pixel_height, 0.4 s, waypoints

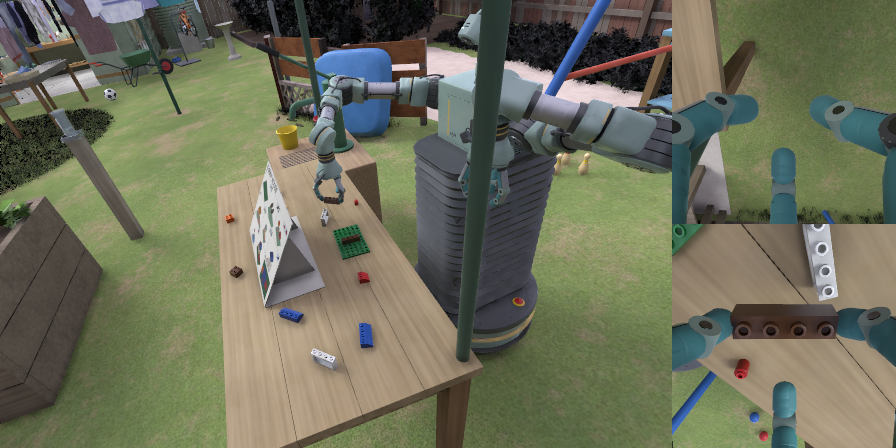R -124 711 1122, 0 100 -1, -59 1 80, 66, tips 0 -43 146, 37 22 147, -31 18 145. L 277 503 705, 0 100 0, 65 0 76, 40, tips 0 28 147, 24 -14 147, -24 -14 147. Base. Camera 802, -10 60 79, 99 16 0

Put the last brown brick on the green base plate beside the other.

R342215066499435501485t500505499i495493499m500500500 L485194299500500500501i501500501m500500500 B500500500
